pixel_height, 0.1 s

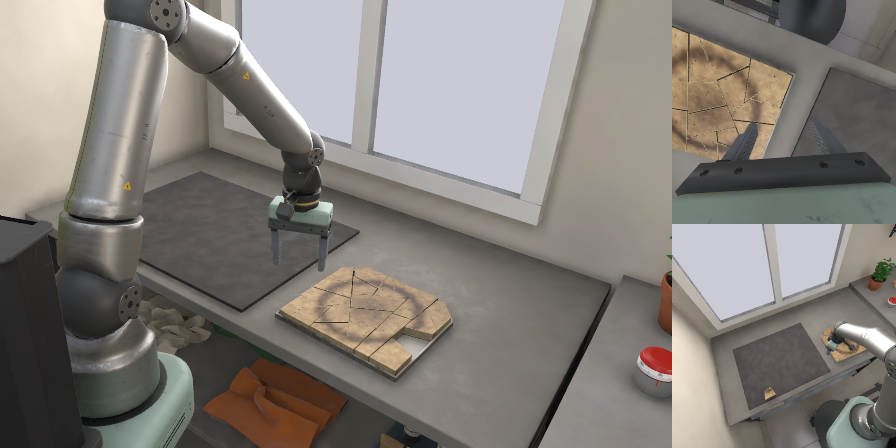R -32 594 979, 1 100 0, -98 1 19, 76. Base. Camera 685, 3 46 89, 100 -6 0

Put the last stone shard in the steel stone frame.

R275252091500483501500 B500500500
